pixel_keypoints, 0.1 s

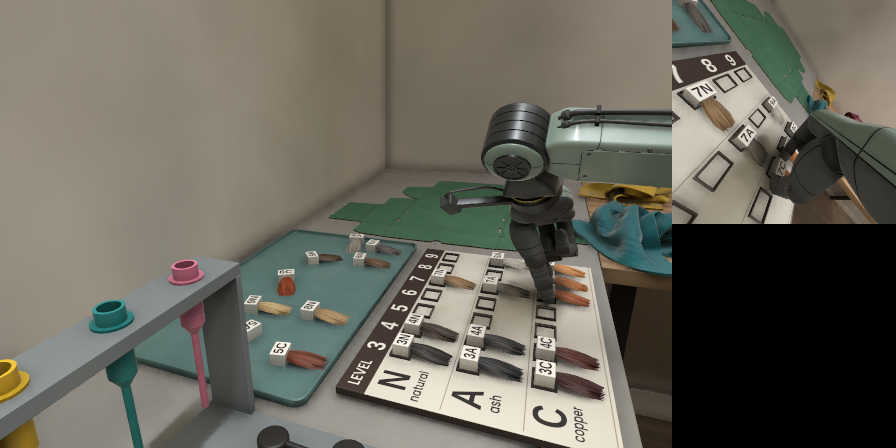R 312 89 687, 30 94 18, 42 -30 86, 15, tips 20 32 149, 21 78 151, 8 54 76, -14 51 68. Base. Camera 1149, -3 -95 -32

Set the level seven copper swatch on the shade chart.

R690474500708596497709580503t500496500i499505500m500499504r500499504
